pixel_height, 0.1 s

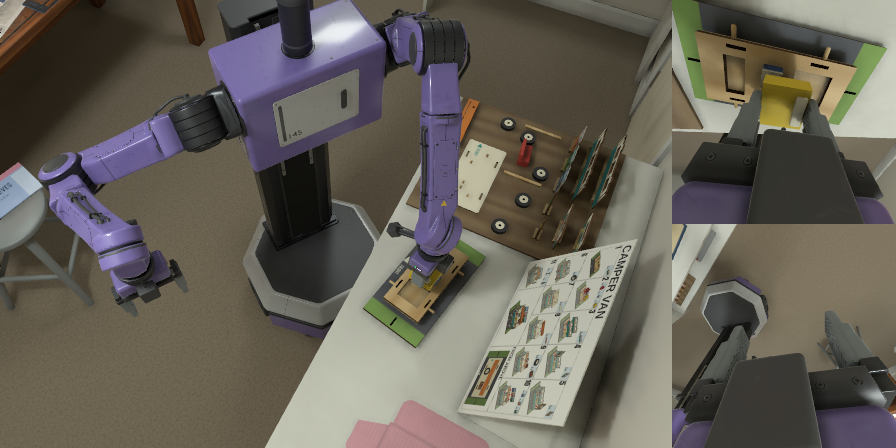R -378 1068 446, 0 100 0, -89 0 -47, 94. L 170 1201 556, 0 100 5, -62 4 -78, 51. Base. Camera 1298, -2 87 49, 100 3 0

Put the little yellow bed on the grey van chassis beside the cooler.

R157295230 L415283081500501501490 B500500500
